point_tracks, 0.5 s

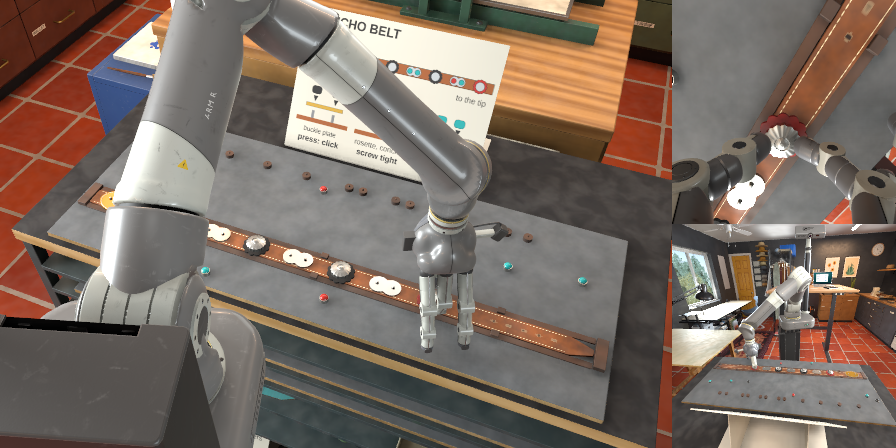R 167 116 1146, -1 69 73, 11 72 -68, 20, tips 0 -24 175, 30 100 174, 0 19 177, -30 101 173. Base. Camera 958, 1 -69 -73
0: (441.4, 244.2, 1.059)
1: (430.0, 281.5, 1.160)
2: (434.8, 300.1, 1.133)
3: (0.000, -0.024, 0.175)
4: (0.030, 0.100, 0.174)
5: (0.000, 0.019, 0.177)
6: (-0.030, 0.101, 0.173)
base: (0.000, 0.000, 0.000)

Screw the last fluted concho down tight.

0: (438.8, 244.9, 1.062)
1: (436.4, 288.3, 1.154)
2: (424.7, 294.5, 1.145)
3: (0.000, -0.021, 0.175)
4: (0.030, 0.101, 0.174)
5: (0.000, 0.016, 0.176)
